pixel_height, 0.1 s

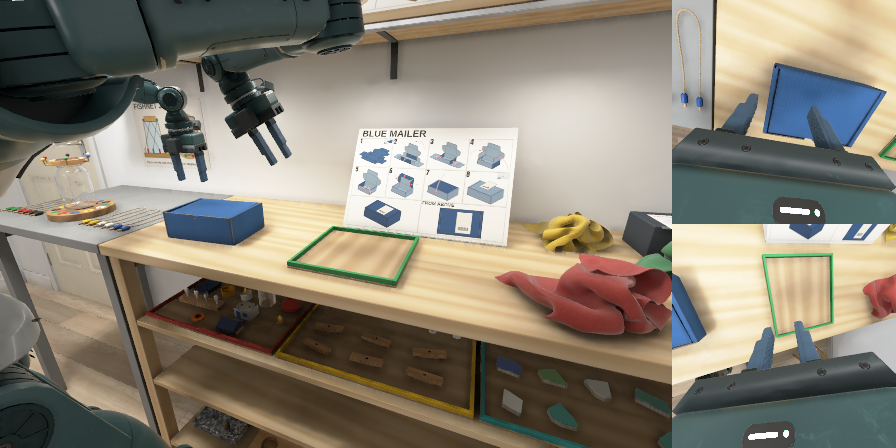R -128 91 712, 45 89 7, 86 -41 -29, 30. L -418 169 914, 3 100 8, 94 0 -34, 70. Base. Camera 321, -1 34 94, 100 3 0

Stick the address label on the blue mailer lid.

R278155230 L191176152 B500497500
